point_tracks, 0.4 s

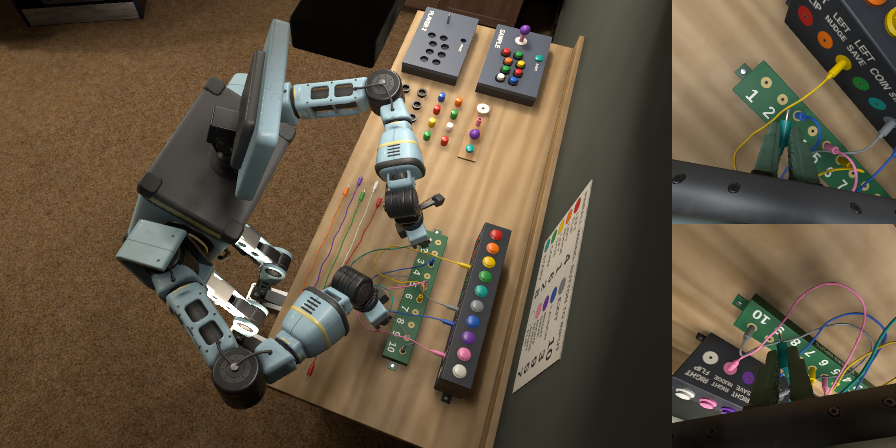R 117 236 1333, 39 48 78, -49 -61 62, 11. L 237 47 1446, 37 47 80, 21 80 -57, 11. Base. Camera 1396, -1 -49 -87
0: (364.9, 299.1, 1.239)
1: (384.8, 321.3, 1.324)
2: (378.1, 312.4, 1.343)
10: (410.5, 219.4, 1.350)
11: (423.7, 245.0, 1.437)
12: (420.3, 235.8, 1.454)
base: (0.000, 0.000, 0.000)

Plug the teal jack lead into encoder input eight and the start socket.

0: (373.3, 299.9, 1.239)
1: (399.8, 315.7, 1.321)
2: (396.7, 308.9, 1.333)
10: (422.4, 235.6, 1.320)
11: (433.7, 264.2, 1.401)
12: (433.3, 257.9, 1.413)
